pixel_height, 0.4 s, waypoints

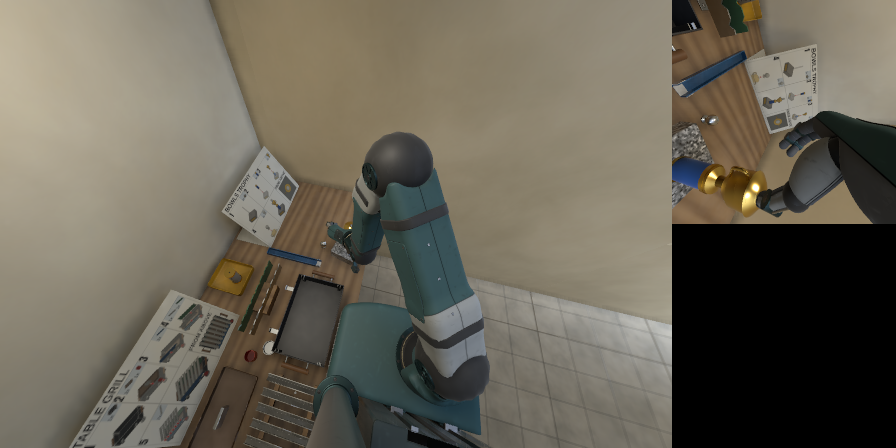R 28 757 435, 27 74 61, -91 -1 42, 62, tips 15 9 124, 21 86 126, 5 85 125. Camera 1026, 0 85 52, 100 0 0

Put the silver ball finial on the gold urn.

R333224277451539522498t500500500i500497500m499500500
